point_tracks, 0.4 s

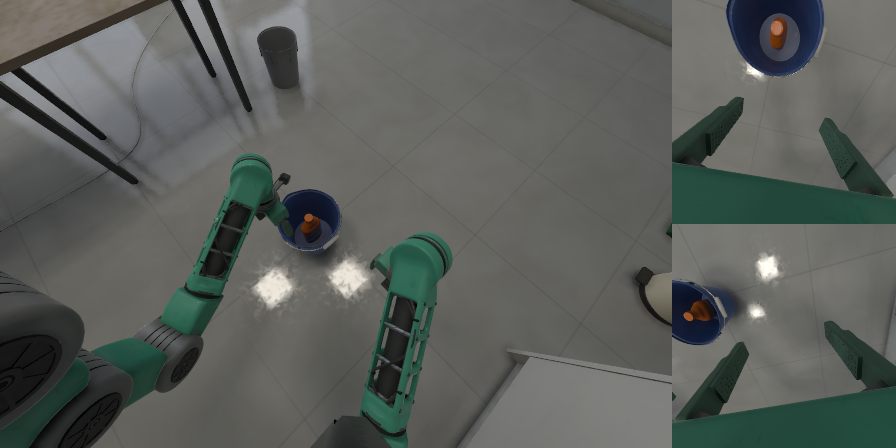R 141 148 631, 0 36 93, 69 68 -26, 104. L -178 -12 745, 0 36 93, 69 68 -26, 104. Base. Camera 1247, 0 -36 -93
0: (401.0, 272.3, 0.520)
1: (371.9, 263.1, 0.648)
2: (407.7, 298.5, 0.615)
10: (266.2, 201.4, 0.633)
11: (289.5, 232.9, 0.729)
12: (264.1, 205.5, 0.762)
base: (0.000, 0.000, 0.000)

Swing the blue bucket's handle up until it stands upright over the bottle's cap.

base: (0.009, 0.001, -0.021)
